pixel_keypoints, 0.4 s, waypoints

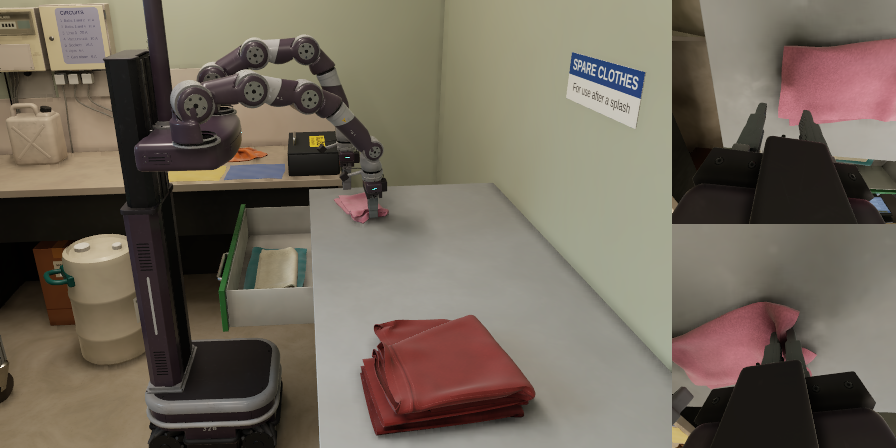R 120 -37 1943, 5 88 48, 10 47 -88, 10. L 38 -143 2118, 2 94 34, 4 33 -94, 48. Base. Camera 1534, -2 -92 -38

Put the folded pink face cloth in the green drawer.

R535431500535479498536484502 L505402503507455503504450496 B500500500
